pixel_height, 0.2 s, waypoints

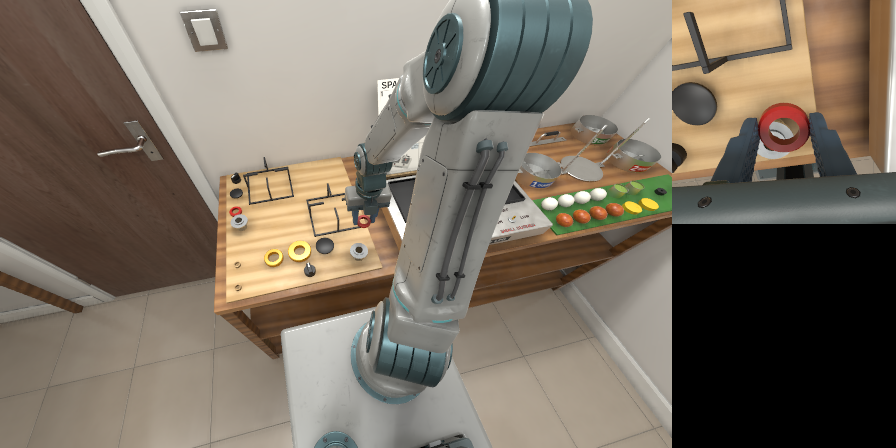R 80 604 451, -1 100 1, 99 1 15, 40. Base. Head -14 54. Camera 727, 0 81 58, 100 0 0

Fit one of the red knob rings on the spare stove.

R382216125500502500490 B500500500
